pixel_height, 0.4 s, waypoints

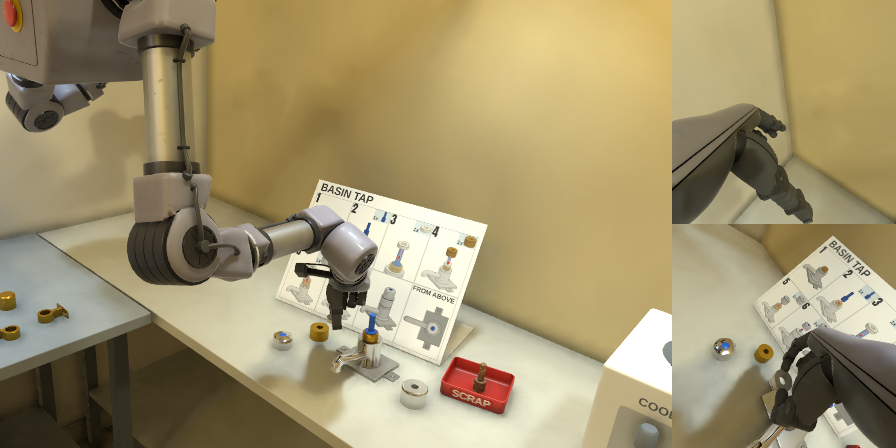R 47 580 994, 0 100 0, 6 0 100, 12, tips 15 26 108, 22 64 110, 5 43 64, -12 41 57, -27 39 52. L -390 244 1631, 44 87 23, 30 10 -95, 96, tips 15 12 123, 26 -105 124, 5 -106 125, -16 -106 122, -40 -102 103. Base. Camera 671, 3 36 93, 100 -8 0

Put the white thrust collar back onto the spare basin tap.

R369309119500500500488t501507498i500493497m500501499r500501498l500500500 L185081427 B500500500
